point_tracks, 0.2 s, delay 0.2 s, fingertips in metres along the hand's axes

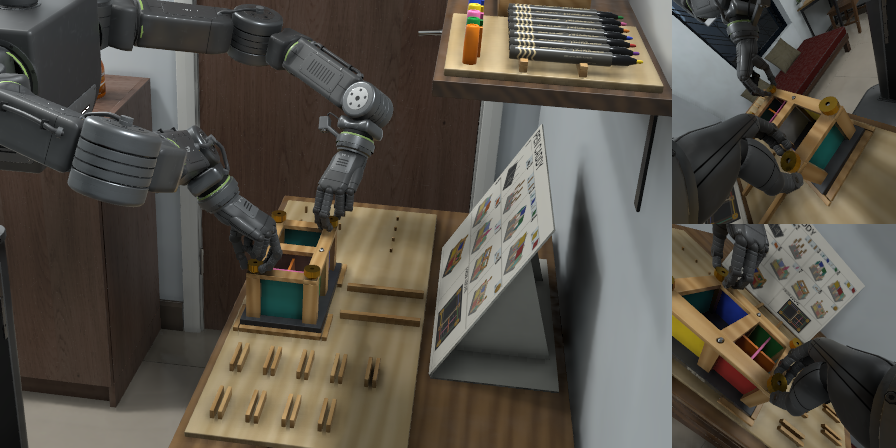R -126 61 1566, -5 89 45, 99 10 -9, 16, tips 11 25 104, 21 55 105, 5 53 104, -8 36 47, -18 35 43. L -8 -8 1716, -4 90 44, 45 -38 81, 33, tips 13 -17 105, 20 -62 105, 5 -62 105, -8 -34 56, -18 -33 50. Base. Camera 868, 4 -90 -44
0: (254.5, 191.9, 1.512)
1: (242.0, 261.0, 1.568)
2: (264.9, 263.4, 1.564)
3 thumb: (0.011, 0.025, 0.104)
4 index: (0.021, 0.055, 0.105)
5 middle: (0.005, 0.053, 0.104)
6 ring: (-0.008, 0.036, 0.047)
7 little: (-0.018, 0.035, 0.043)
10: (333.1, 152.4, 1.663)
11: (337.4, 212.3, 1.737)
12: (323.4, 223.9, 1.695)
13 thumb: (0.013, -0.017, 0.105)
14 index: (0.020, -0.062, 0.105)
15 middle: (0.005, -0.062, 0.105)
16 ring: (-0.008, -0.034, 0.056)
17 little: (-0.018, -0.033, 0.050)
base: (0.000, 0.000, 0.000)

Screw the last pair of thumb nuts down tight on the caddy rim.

0: (255.0, 191.4, 1.513)
1: (240.6, 260.1, 1.569)
2: (267.3, 263.0, 1.565)
3 thumb: (0.012, 0.022, 0.104)
4 index: (0.021, 0.057, 0.105)
5 middle: (0.005, 0.056, 0.104)
6 ring: (-0.009, 0.035, 0.047)
10: (333.2, 152.4, 1.664)
11: (337.6, 212.3, 1.738)
12: (323.6, 223.8, 1.695)
13 thumb: (0.014, -0.017, 0.105)
